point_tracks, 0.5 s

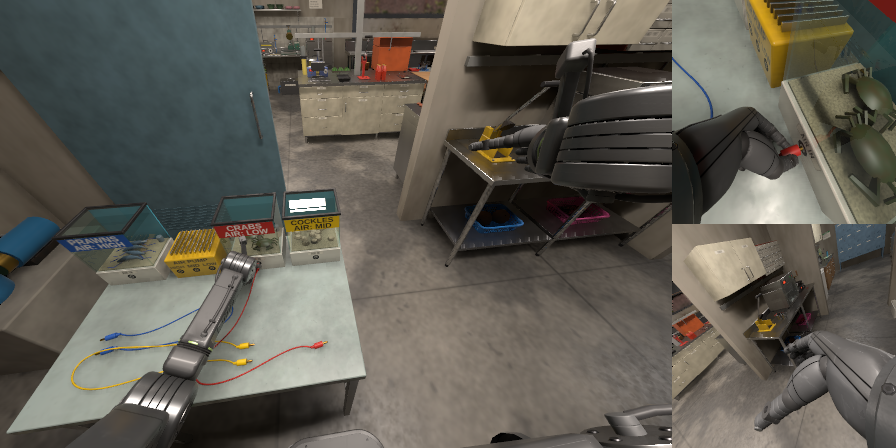R 265 -125 360, -28 -23 93, 96 -10 26, 81, tips 13 -10 103, 18 89 104, 3 90 105, -11 90 102, -24 88 86. L -275 153 776, 36 8 93, 86 -40 -30, 2, tips 15 -29 104, 13 -50 105, 6 -38 53, -9 -36 47, -18 -35 43. Base. Camera 684, 0 -73 -68
0: (604.3, 135.4, 0.248)
1: (474.9, 145.6, 0.347)
2: (523.2, 144.7, 0.373)
3: (0.013, -0.010, 0.103)
4: (0.018, 0.089, 0.104)
5: (0.003, 0.090, 0.105)
6: (-0.011, 0.090, 0.102)
7: (-0.024, 0.088, 0.086)
10: (227.6, 271.1, 0.665)
11: (258.0, 265.9, 0.773)
12: (253.1, 268.1, 0.780)
13: (0.015, -0.029, 0.104)
14: (0.013, -0.050, 0.105)
15: (0.006, -0.038, 0.053)
16: (-0.009, -0.036, 0.047)
17: (-0.018, -0.035, 0.043)
base: (0.000, 0.000, 0.000)

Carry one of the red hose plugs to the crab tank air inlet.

0: (602.9, 135.3, 0.249)
1: (474.4, 145.6, 0.348)
2: (522.6, 144.6, 0.374)
10: (227.6, 272.4, 0.664)
11: (258.3, 266.5, 0.772)
12: (252.6, 269.0, 0.779)
13: (0.015, -0.026, 0.104)
14: (0.013, -0.053, 0.105)
